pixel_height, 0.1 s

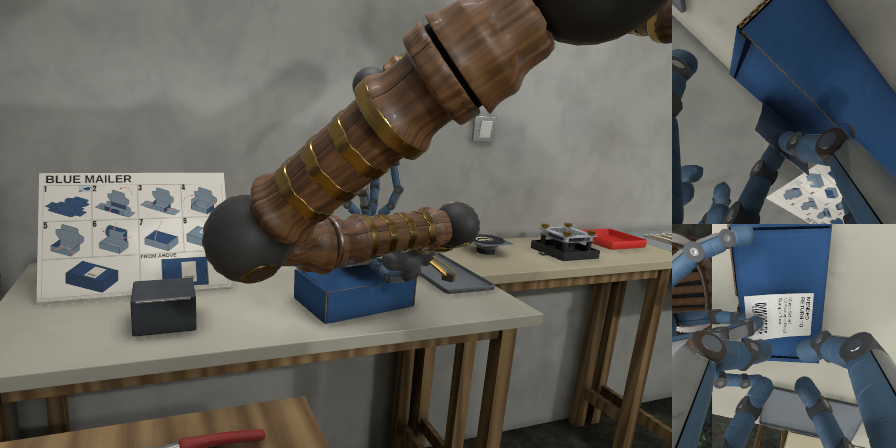R 89 239 1118, 5 100 -8, 27 7 96, 41, tips 0 -30 179, 31 0 178, 0 31 179, -30 0 178. L 103 342 1054, -43 50 75, 24 87 -44, 0, tips 0 6 177, 116 0 177, 0 -8 178, -115 0 177. Base. Camera 457, 1 24 97, 100 -5 0

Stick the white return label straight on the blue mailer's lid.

R368209217500500500501t500499500i500500500m500500500r500500500 L374264104497500498501t500491495i500500500m500523484r499500500 B500500500
